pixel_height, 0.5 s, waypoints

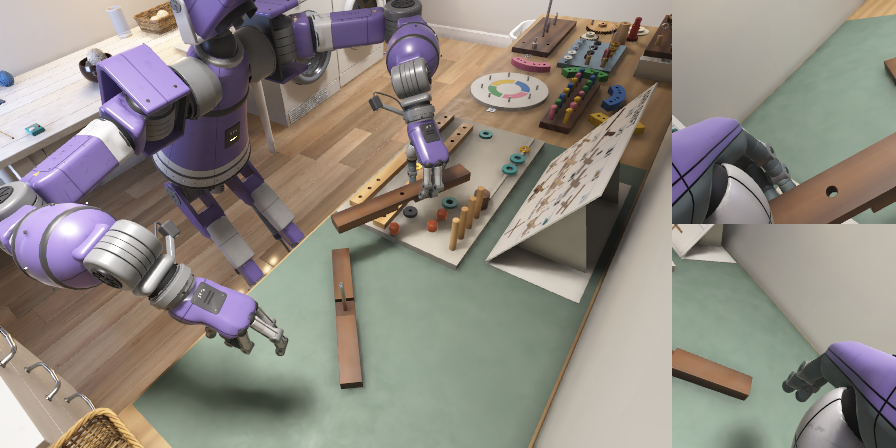R -199 563 339, 0 100 0, 97 0 -23, 96, tips 15 -12 123, 24 105 124, 6 106 125, -10 40 66. L 119 590 701, -11 99 -5, -41 0 91, 34, tips 15 -23 124, 24 -71 125, 6 -71 125, -10 -42 56. Base. Camera 736, -7 70 71, 99 10 0

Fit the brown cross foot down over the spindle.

R244337173500500500500t500500500m499500500r500500500 L374242155499533503485t504461484i498522493m500519492r500500500 B500500500
